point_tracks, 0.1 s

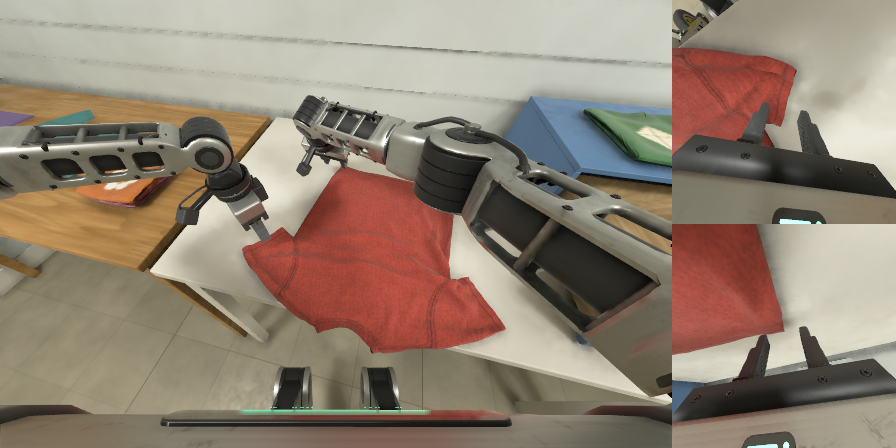R -1 -177 636, 21 14 97, -92 -31 25, 43. L -167 9 487, 8 58 81, -60 -62 50, 41. Base. Head 0 52. Camera 1218, 0 -62 -78
0: (323.7, 139.6, 0.520)
1: (345.1, 163.2, 0.628)
2: (324.7, 158.0, 0.643)
10: (233.8, 188.5, 0.390)
11: (252.4, 218.8, 0.502)
12: (264.5, 236.4, 0.472)
base: (0.000, 0.000, 0.000)
head: (0.001, 0.900)

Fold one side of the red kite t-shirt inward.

0: (323.6, 146.0, 0.530)
1: (344.6, 167.3, 0.639)
2: (325.6, 162.2, 0.654)
10: (236.2, 195.3, 0.403)
11: (253.7, 223.4, 0.515)
12: (265.6, 240.8, 0.485)
